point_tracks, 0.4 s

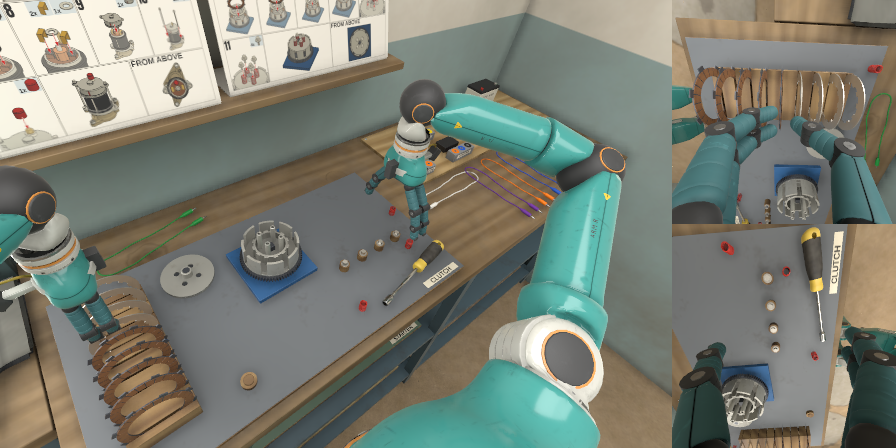R 118 -31 745, -8 69 72, 60 61 -52, 126, tips 0 -75 146, 12 74 146, -12 74 146. L -348 138 534, -9 69 72, -60 -61 51, 14, tips 0 16 145, 12 -15 147, -12 -15 147. Base. Camera 692, 9 -68 -73
0: (405.3, 160.6, 0.659)
1: (369.3, 188.0, 0.783)
2: (417.6, 230.1, 0.707)
3: (0.000, -0.075, 0.146)
4: (0.012, 0.074, 0.146)
5: (-0.012, 0.074, 0.146)
10: (62.1, 268.3, 0.448)
11: (96.3, 308.4, 0.543)
12: (102.4, 325.3, 0.526)
13: (0.000, 0.016, 0.145)
14: (0.012, -0.015, 0.147)
15: (-0.012, -0.015, 0.147)
base: (0.000, 0.000, 0.000)

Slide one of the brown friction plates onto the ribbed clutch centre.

0: (404.9, 160.6, 0.659)
1: (369.0, 188.1, 0.783)
2: (417.1, 230.0, 0.708)
3: (0.000, -0.075, 0.145)
10: (79.6, 281.2, 0.473)
11: (109.3, 317.4, 0.568)
12: (115.7, 333.8, 0.551)
13: (0.000, 0.016, 0.146)
